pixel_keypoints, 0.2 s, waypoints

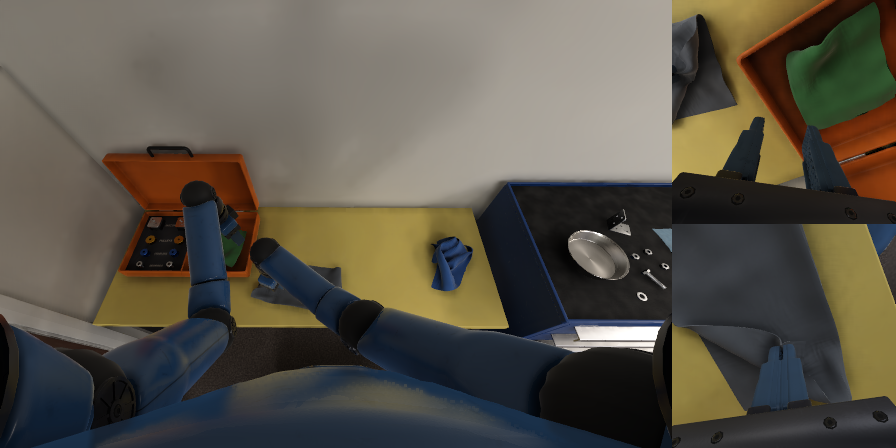R -180 192 894, 0 54 84, -39 78 -50, 2. L -318 37 871, 7 47 88, -77 -54 35, 42. Base. Head 0 57. Camera 886, 0 -54 -84

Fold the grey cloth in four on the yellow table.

R440564482447584482445589487 L381488500 B500500500
